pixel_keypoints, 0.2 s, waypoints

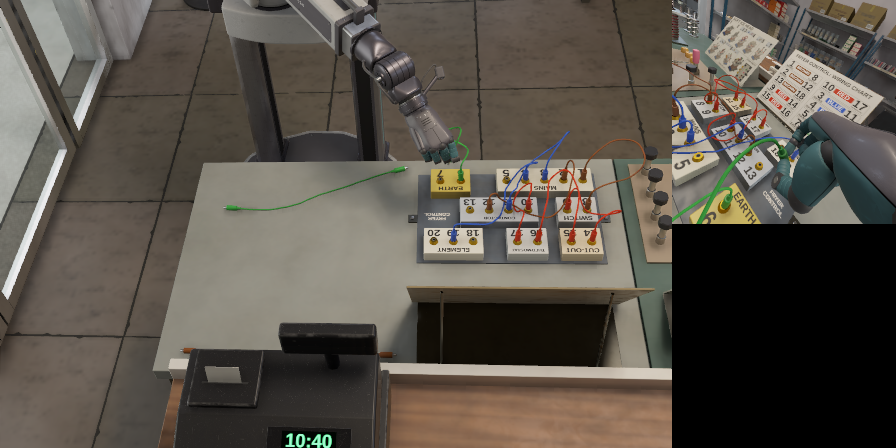R 249 -140 1845, 38 64 67, 32 59 -74, 0, tips 18 39 103, 19 60 104, 7 33 70, -8 29 64, -17 31 56. Base. Camera 1484, -9 -64 -76

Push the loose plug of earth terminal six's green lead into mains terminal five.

R607345505627391505631398506t502510494i502491495m500500500r500500498l501499502 B500500500
